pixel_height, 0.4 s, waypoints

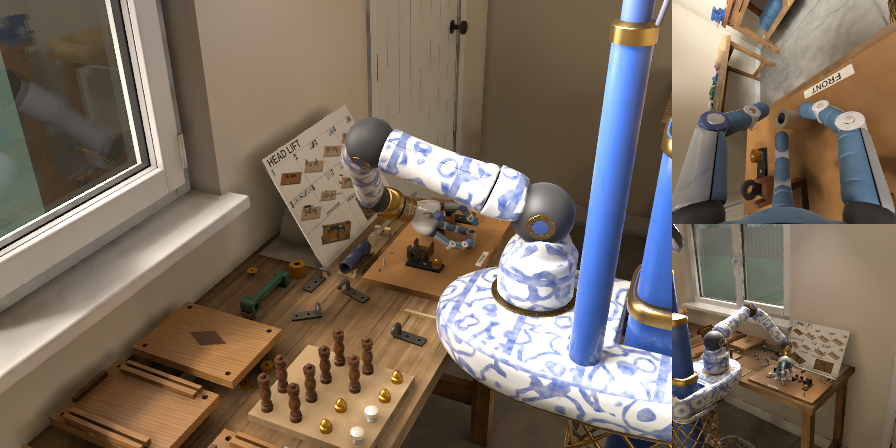R 278 831 1474, 90 43 4, -43 90 -2, 39, tips 0 -28 147, 24 14 147, -24 10 146. Base. Camera 893, -2 47 88, 100 5 0

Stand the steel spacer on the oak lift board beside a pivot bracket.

R469232058499500500491t500505500i496498500m505501500 B500500500
